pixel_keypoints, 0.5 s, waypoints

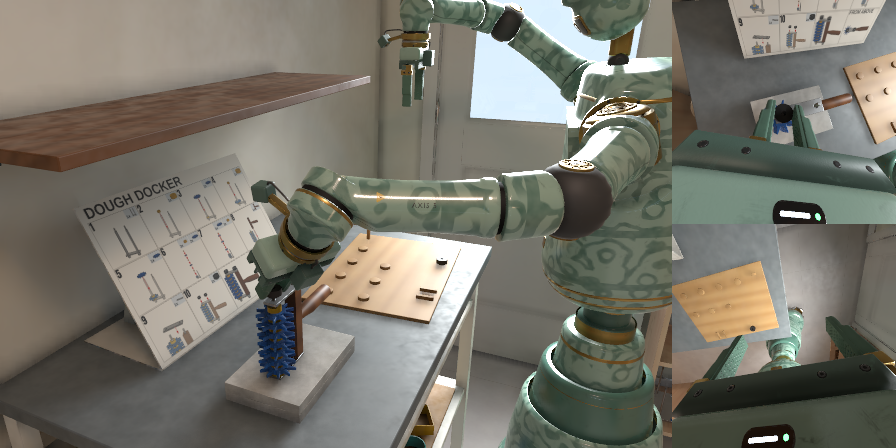R 190 -311 1337, 1 93 36, 36 -34 87, 110. L -91 90 786, -39 54 74, 79 -23 58, 24. Base. Camera 552, -1 -93 -36

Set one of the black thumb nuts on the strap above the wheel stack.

R577235500569317500581306500 L464531501453585506419602497 B500500500
